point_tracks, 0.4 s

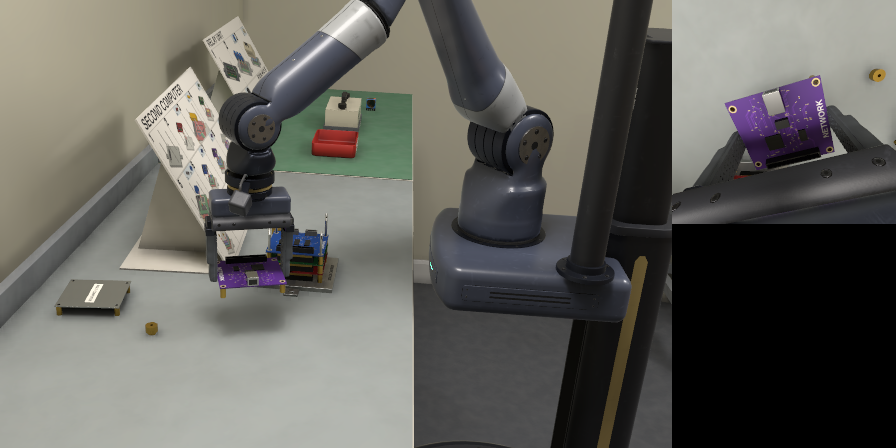R -127 67 1173, -4 92 38, -97 5 -24, 95. Base. Camera 605, 4 -92 -38
0: (248.7, 191.9, 1.127)
1: (286.8, 265.9, 1.187)
2: (209.2, 271.0, 1.159)
base: (0.000, 0.000, 0.000)

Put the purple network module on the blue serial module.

0: (263.5, 151.1, 1.153)
1: (282.6, 216.6, 1.241)
2: (242.2, 238.9, 1.157)
